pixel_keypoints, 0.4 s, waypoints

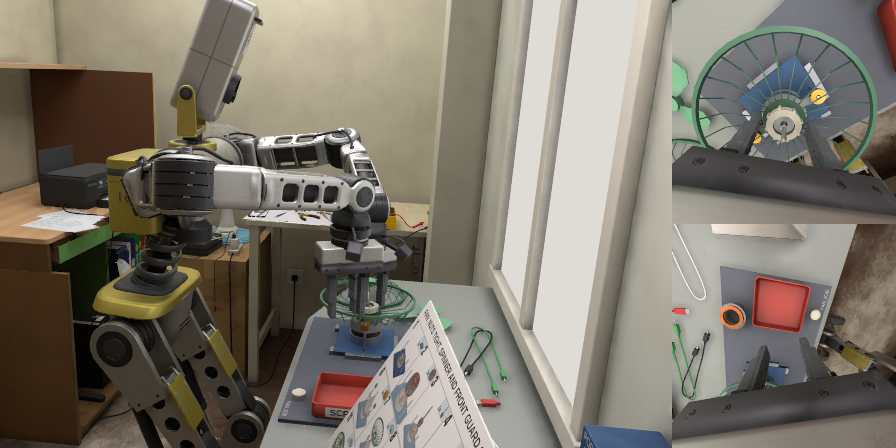R 18 150 1046, -4 97 25, -96 3 -29, 42. L 67 169 1273, -4 97 25, -82 11 -56, 61. Base. Camera 579, 4 -97 -25

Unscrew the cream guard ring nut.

R512528500 L533536501512612527549619474 B500500500
